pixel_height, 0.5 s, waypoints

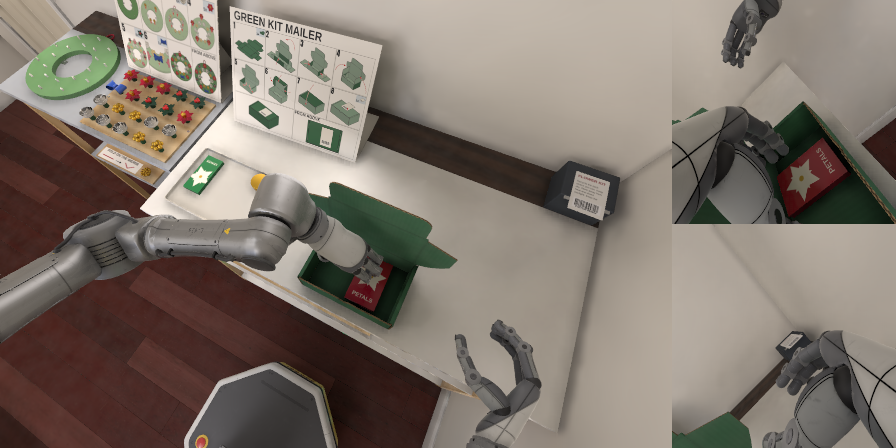R 217 540 35, -24 27 93, 97 0 25, 50, tips 13 18 134, 25 84 135, 7 84 135, -12 84 131. L -5 613 182, 6 99 12, -89 0 46, 76, tips 11 -5 134, 25 -98 136, 6 -97 135, -11 -97 131. Base. Camera 728, -4 91 41, 100 4 0

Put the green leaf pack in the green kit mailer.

R480335189500500500500t500500500 L288237117496500502486t501489500i500506500m500506500r500503500 B500500500
